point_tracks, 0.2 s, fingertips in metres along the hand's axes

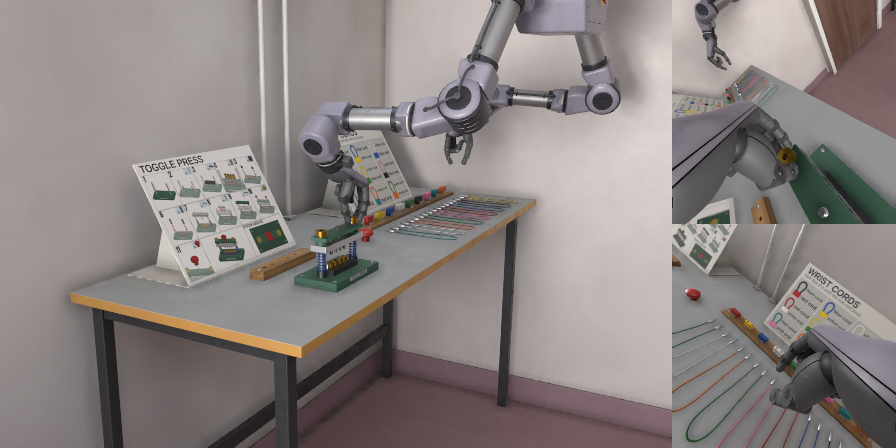R 379 -199 2222, -3 99 10, -97 -5 24, 13, tips 15 27 125, 22 67 126, 5 43 74, -11 40 66, -27 38 59. L 41 -17 1677, -1 97 23, -68 16 -72, 19, tips 16 -29 124, 22 -62 125, 5 -63 125, -12 -43 55, -28 -40 51. Base. Camera 496, 0 -97 -23
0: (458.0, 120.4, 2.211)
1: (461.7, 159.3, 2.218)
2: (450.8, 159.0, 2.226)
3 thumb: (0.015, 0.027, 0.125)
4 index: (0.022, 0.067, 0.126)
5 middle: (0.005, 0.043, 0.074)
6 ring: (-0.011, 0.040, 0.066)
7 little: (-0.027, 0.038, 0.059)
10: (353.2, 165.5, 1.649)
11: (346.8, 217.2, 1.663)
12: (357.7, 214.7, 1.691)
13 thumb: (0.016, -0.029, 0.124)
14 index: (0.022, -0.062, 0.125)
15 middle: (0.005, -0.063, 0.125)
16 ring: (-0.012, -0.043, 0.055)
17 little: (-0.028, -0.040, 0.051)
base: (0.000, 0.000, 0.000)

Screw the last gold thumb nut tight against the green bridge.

0: (458.0, 120.3, 2.211)
1: (461.6, 159.2, 2.218)
2: (450.8, 158.9, 2.227)
6 ring: (-0.012, 0.040, 0.066)
10: (352.0, 164.9, 1.651)
11: (347.7, 216.0, 1.672)
12: (356.3, 214.9, 1.684)
13 thumb: (0.015, -0.043, 0.120)
14 index: (0.021, -0.054, 0.123)
15 middle: (0.005, -0.056, 0.123)
17 little: (-0.027, -0.039, 0.051)
